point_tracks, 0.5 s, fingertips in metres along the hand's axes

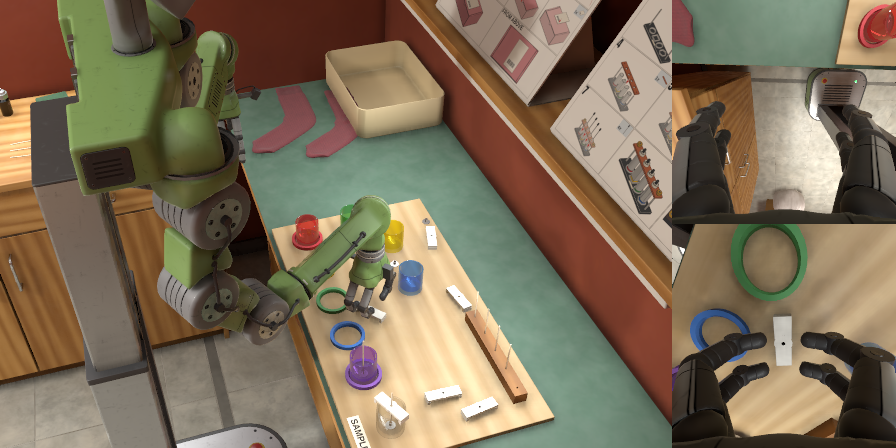R 74 176 1725, 2 76 65, 54 -56 63, 33, tips 19 -24 131, 18 25 130, -18 24 131, -18 -25 130. L -264 -201 1927, 1 76 65, 29 62 -73, 126, tips 18 74 147, 18 -74 147, -18 -74 147, -18 74 147. Base. Camera 1301, -2 -76 -65
0: (369.2, 263.3, 1.647)
1: (362.5, 310.3, 1.708)
2: (374.9, 295.4, 1.742)
3 thumb: (0.019, -0.024, 0.131)
4 index: (0.018, 0.025, 0.130)
5 middle: (-0.018, 0.024, 0.131)
6 ring: (-0.018, -0.025, 0.130)
10: (222.4, 99.3, 1.849)
11: (233.7, 157.9, 1.873)
12: (222.1, 125.8, 1.980)
13 thumb: (0.018, 0.074, 0.147)
14 index: (0.018, -0.074, 0.147)
15 middle: (-0.018, -0.074, 0.147)
16 ring: (-0.018, 0.074, 0.147)
base: (0.000, 0.000, 0.000)

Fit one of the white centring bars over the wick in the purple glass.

0: (369.4, 272.3, 1.663)
1: (364.5, 316.4, 1.729)
2: (373.1, 305.8, 1.753)
3 thumb: (0.019, -0.017, 0.130)
4 index: (0.018, 0.016, 0.130)
5 middle: (-0.018, 0.016, 0.130)
6 ring: (-0.018, -0.016, 0.130)
